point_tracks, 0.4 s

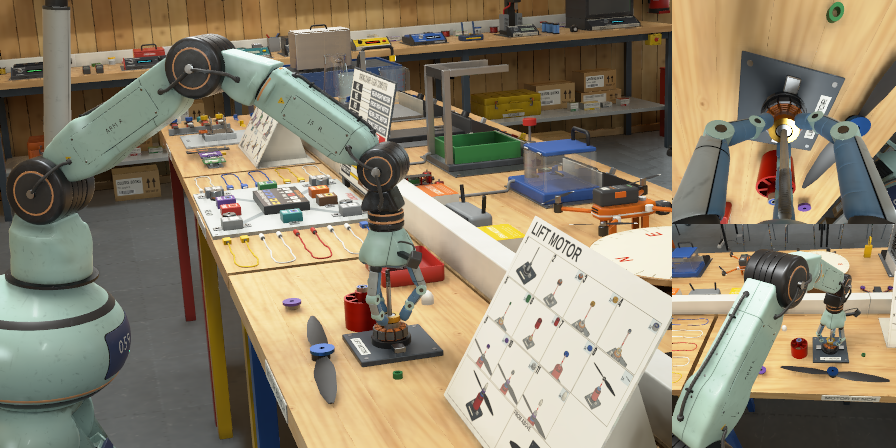R 91 150 1814, 6 97 25, -100 4 7, 30, tips 0 -22 146, 19 12 146, -21 12 146. Base. Camera 662, -6 -97 -25
0: (386.2, 243.4, 1.785)
1: (404.1, 311.7, 1.813)
2: (374.6, 312.7, 1.816)
3: (0.000, -0.022, 0.146)
4: (0.019, 0.012, 0.146)
5: (-0.021, 0.012, 0.146)
base: (0.000, 0.000, 0.000)

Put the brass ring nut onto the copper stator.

0: (386.7, 243.8, 1.787)
1: (404.3, 309.2, 1.828)
2: (375.2, 315.9, 1.804)
3: (0.000, -0.026, 0.146)
4: (0.022, 0.014, 0.146)
5: (-0.024, 0.014, 0.146)
